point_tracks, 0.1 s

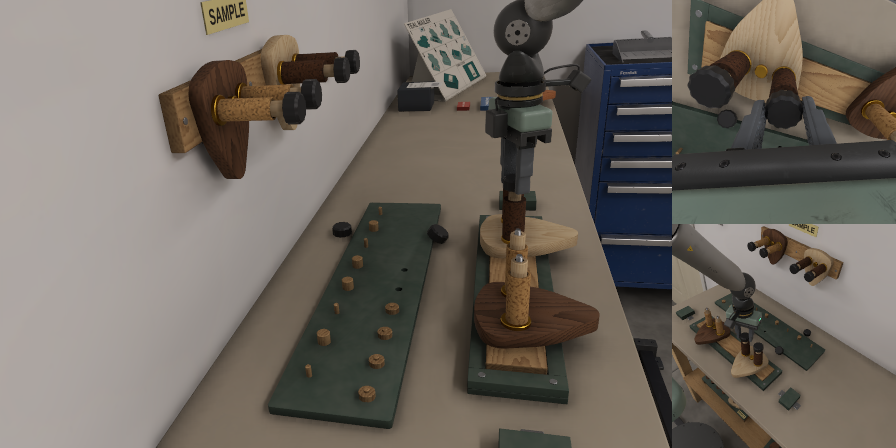R 277 -67 868, 9 90 42, 17 40 -90, 37. Base. Camera 482, -9 -90 -42
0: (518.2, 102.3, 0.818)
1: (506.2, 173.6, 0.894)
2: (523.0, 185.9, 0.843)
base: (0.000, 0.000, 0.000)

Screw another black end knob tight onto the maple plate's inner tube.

0: (518.2, 102.3, 0.818)
1: (504.8, 172.3, 0.900)
2: (524.7, 187.5, 0.837)
